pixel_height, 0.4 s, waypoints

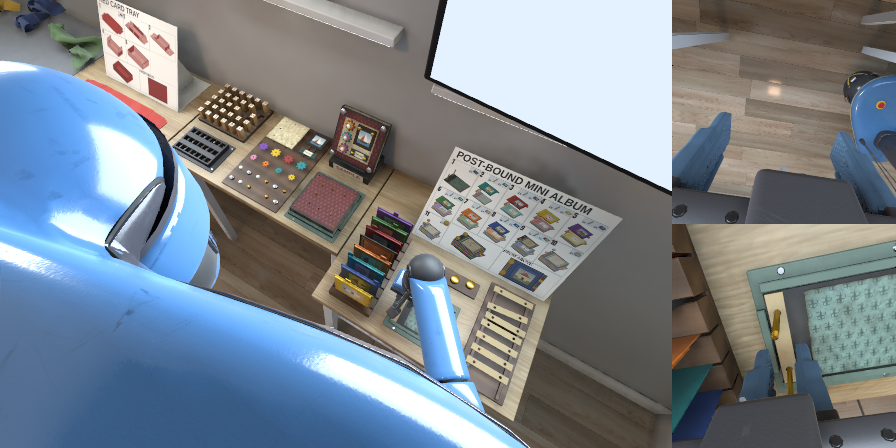R 189 881 239, 0 100 0, 85 0 -53, 23. L -467 738 502, 0 100 0, 84 0 -54, 94. Base. Camera 938, 0 88 47, 100 0 0

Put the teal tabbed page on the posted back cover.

R405284151508454502500 L163189200 B500500500
